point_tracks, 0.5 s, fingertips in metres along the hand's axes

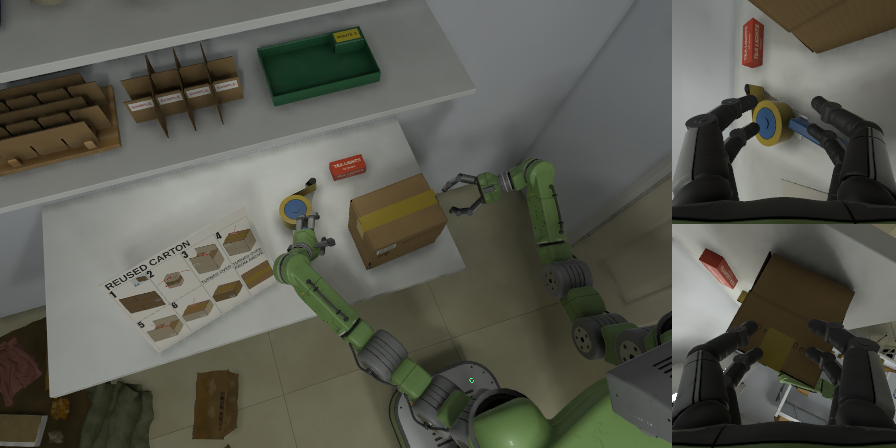R 358 -78 1350, -87 28 42, 34 93 9, 55, tips 18 -37 147, 18 35 147, -18 34 146, -18 -35 147. L -66 18 1324, 18 -38 91, 25 91 33, 59, tips 19 38 146, 18 -37 146, -18 -38 146, -18 38 147. Base. Camera 1335, 1 -42 -91
0: (488.9, 185.9, 1.300)
1: (446.0, 186.6, 1.347)
2: (453.7, 209.3, 1.354)
3 thumb: (0.018, -0.037, 0.147)
4 index: (0.018, 0.035, 0.147)
5 middle: (-0.018, 0.034, 0.146)
6 ring: (-0.018, -0.035, 0.147)
10: (303.9, 245.9, 1.215)
11: (317.0, 240.6, 1.337)
12: (310.0, 217.2, 1.311)
13 thumb: (0.019, 0.038, 0.146)
14 index: (0.018, -0.037, 0.146)
15 middle: (-0.018, -0.038, 0.146)
16 ring: (-0.018, 0.038, 0.147)
base: (0.000, 0.000, 0.000)

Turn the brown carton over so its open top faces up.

0: (487.2, 185.9, 1.300)
1: (444.1, 185.8, 1.346)
2: (452.2, 209.9, 1.354)
3 thumb: (0.018, -0.038, 0.147)
4 index: (0.018, 0.038, 0.147)
5 middle: (-0.018, 0.038, 0.146)
6 ring: (-0.018, -0.038, 0.147)
10: (307.1, 251.5, 1.213)
11: (316.5, 237.9, 1.333)
12: (331.9, 224.1, 1.287)
13 thumb: (0.019, 0.037, 0.146)
14 index: (0.018, -0.038, 0.146)
